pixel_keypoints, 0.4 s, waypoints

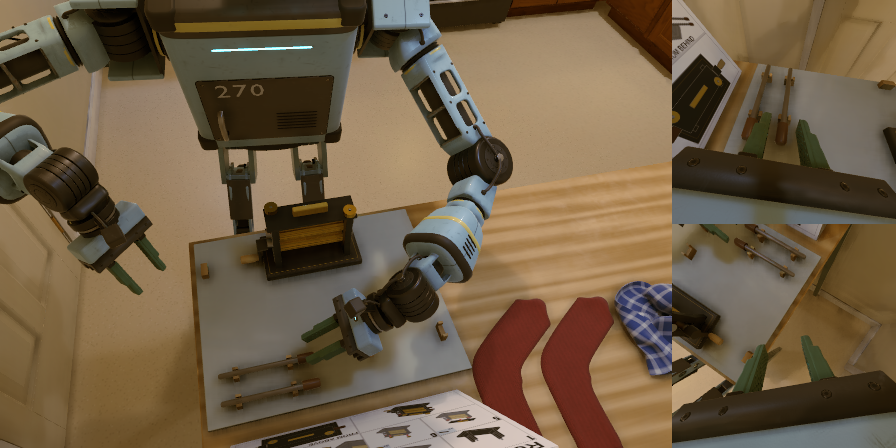R -322 88 781, 32 72 61, -52 68 -52, 44. L -44 223 830, -83 49 25, -23 -72 65, 34. Base. Camera 872, 4 -59 -80

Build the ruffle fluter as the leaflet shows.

R267499500 L524655542467679539473717541 B500500500
